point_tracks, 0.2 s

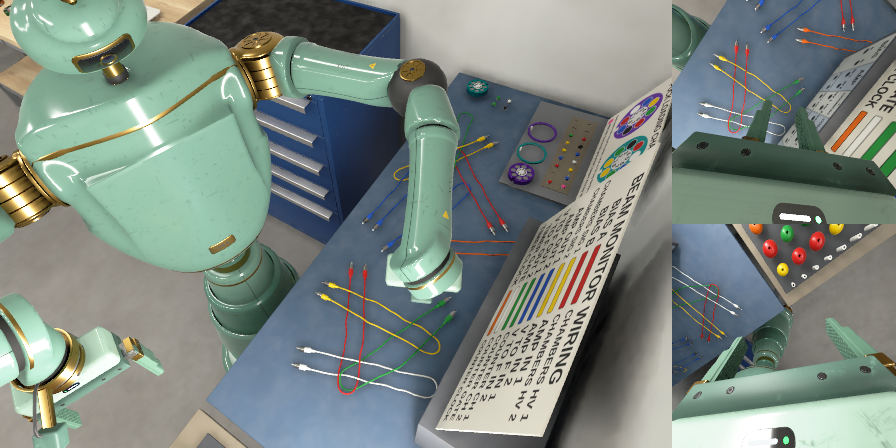R -303 230 600, 11 56 82, -83 51 -23, 110. L 151 97 772, 17 22 96, 98 7 -19, 34. Base. Camera 993, -11 -56 -82
0: (58.0, 365.6, 0.501)
1: (157.3, 363.1, 0.615)
2: (67.4, 420.2, 0.585)
10: (422.6, 270.4, 0.656)
11: (436.5, 279.7, 0.767)
12: (405.3, 276.7, 0.777)
base: (0.000, 0.000, 0.000)

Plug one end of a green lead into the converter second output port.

0: (57.9, 365.7, 0.501)
1: (157.3, 363.0, 0.615)
2: (67.4, 420.2, 0.585)
10: (421.9, 285.7, 0.693)
11: (439.0, 290.1, 0.801)
12: (411.9, 283.9, 0.814)
